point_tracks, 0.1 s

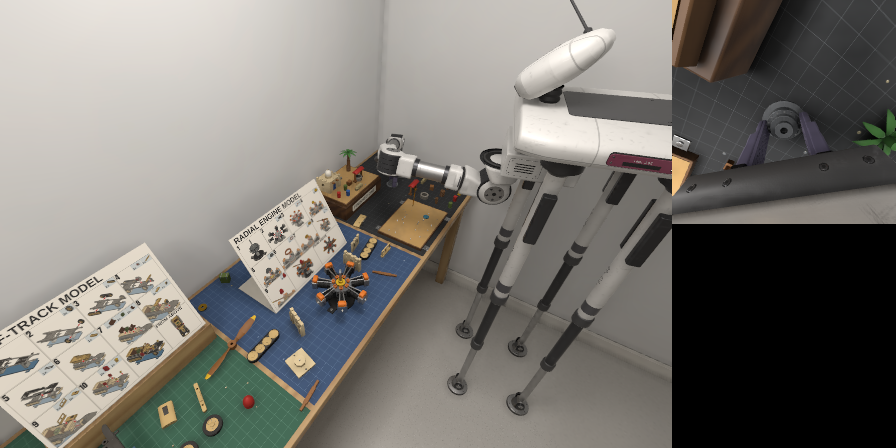R 288 -214 1697, 3 76 65, -17 -64 75, 43. Base. Camera 965, -3 -76 -65
0: (393.6, 160.0, 1.619)
1: (393.5, 184.2, 1.674)
2: (389.8, 177.5, 1.721)
base: (0.000, 0.000, 0.000)

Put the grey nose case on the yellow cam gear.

0: (393.6, 159.8, 1.619)
1: (393.4, 183.7, 1.675)
2: (390.0, 177.7, 1.718)
